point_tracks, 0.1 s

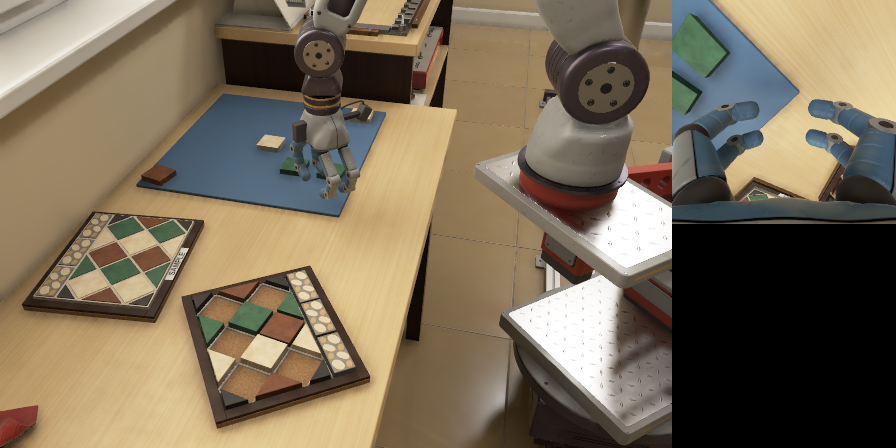R -20 -66 1130, 1 81 59, 51 50 -70, 48, tips 18 -32 131, 18 32 131, -18 32 130, -18 -32 131. Base. Camera 670, 0 -81 -59
0: (321.8, 123.2, 1.060)
1: (313.6, 176.6, 1.154)
2: (333.3, 194.5, 1.107)
3: (0.018, -0.032, 0.131)
4: (0.018, 0.032, 0.131)
5: (-0.018, 0.032, 0.130)
6: (-0.018, -0.032, 0.131)
base: (0.000, 0.000, 0.000)

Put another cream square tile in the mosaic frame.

0: (328.0, 109.3, 1.101)
1: (321.2, 161.5, 1.196)
2: (337.2, 179.1, 1.146)
3: (0.018, -0.031, 0.131)
6: (-0.018, -0.031, 0.131)
